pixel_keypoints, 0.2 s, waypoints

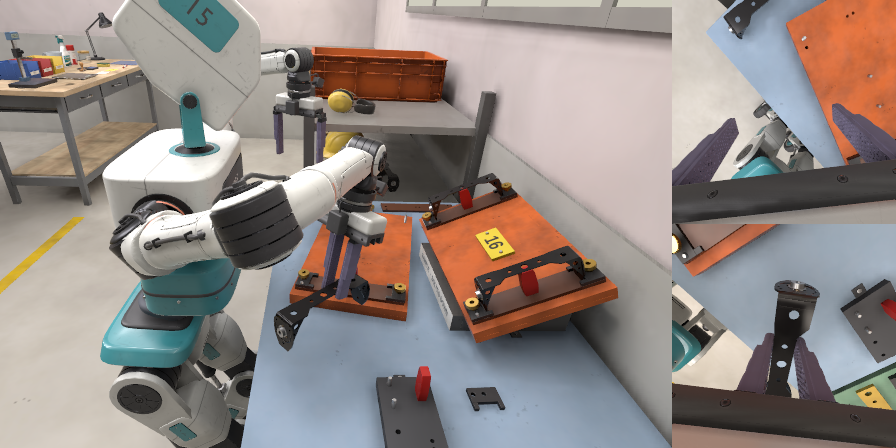R -2 122 781, -20 92 33, 70 37 -62, 28. L -108 -208 1197, -4 88 47, 88 25 -40, 128. Base. Camera 1497, 4 -88 -47

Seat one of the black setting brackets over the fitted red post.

R522492550506567545511576564 L463333500484401500442387500 B500500500
